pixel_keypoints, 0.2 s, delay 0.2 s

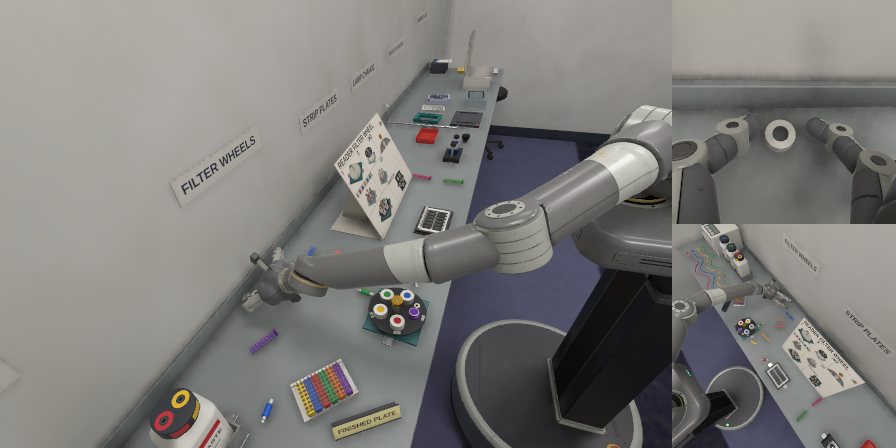R -221 180 931, -61 25 76, 50 -62 60, 45, tips 0 -35 176, 30 124 157, 0 33 178, -30 125 157. Camera 744, -9 -78 -62

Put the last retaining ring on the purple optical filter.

R443594512416612513429590508t500500501i500500500m500499500r500499501
